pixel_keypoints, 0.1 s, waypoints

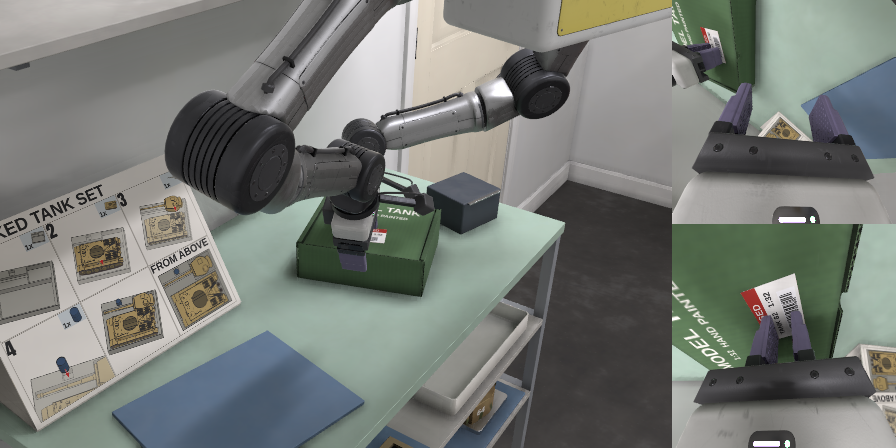R 46 7 1490, -3 91 42, -26 40 -88, 20. L 37 29 1215, 9 59 80, -23 79 -56, 72. Base. Camera 832, 1 -87 -49

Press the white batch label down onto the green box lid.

R525415498525495499520510496 L516454500516562500527491500 B500500500
